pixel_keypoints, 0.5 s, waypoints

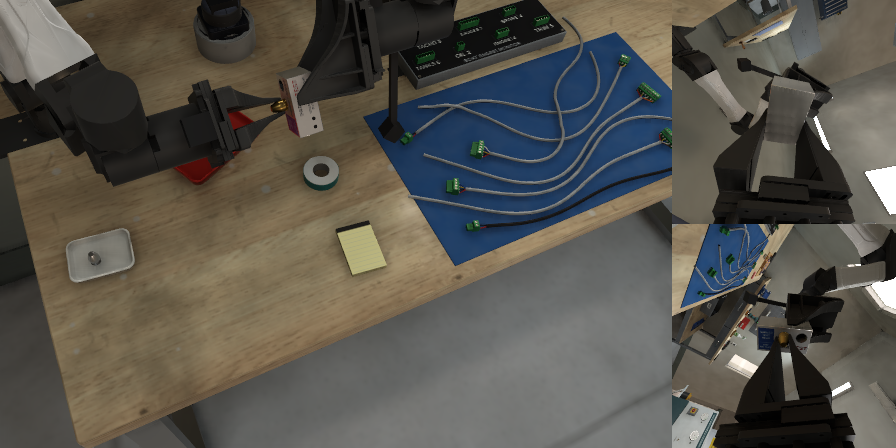R -73 -133 689, 90 -34 28, -29 -94 -19, 13. L -41 -150 688, -91 34 -26, 38 38 -84, 40. Camera 1540, 4 -50 -86

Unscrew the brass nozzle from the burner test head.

R336372495441331477434321512 L559276499476349534461289461
